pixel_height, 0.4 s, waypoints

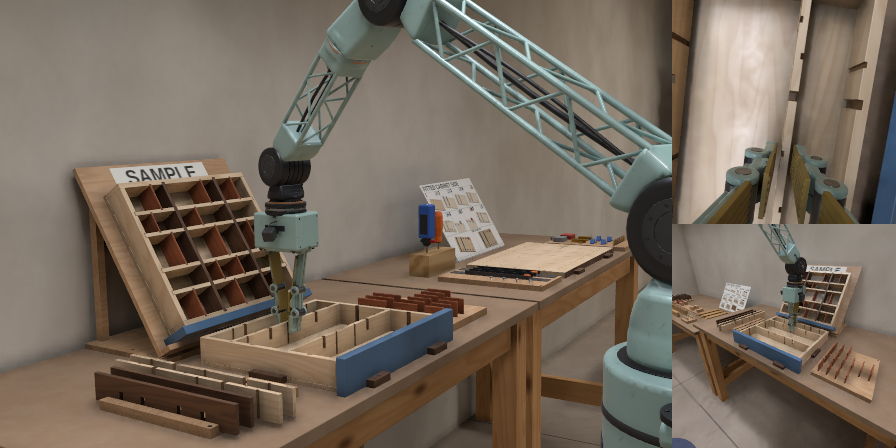R -113 418 1699, 0 100 0, -83 0 56, 18. Camera 477, 0 12 99, 100 2 0

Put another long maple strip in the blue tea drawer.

R288317065500500500499
